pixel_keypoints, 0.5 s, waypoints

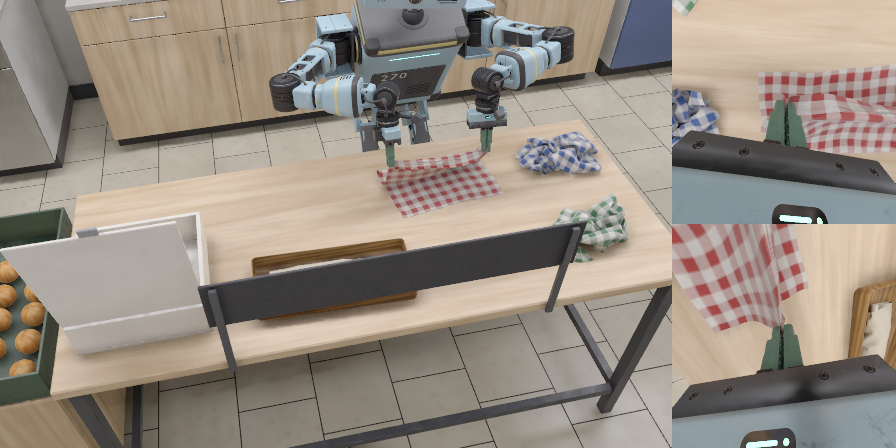R 166 -188 1920, 10 87 48, 17 46 -87, 3. L 457 -233 1931, 9 87 48, -100 8 5, 2. Base. Camera 1386, -3 -70 -71

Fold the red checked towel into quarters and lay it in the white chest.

R550300475552360472555363466 L649276478647337472652336471 B500500500
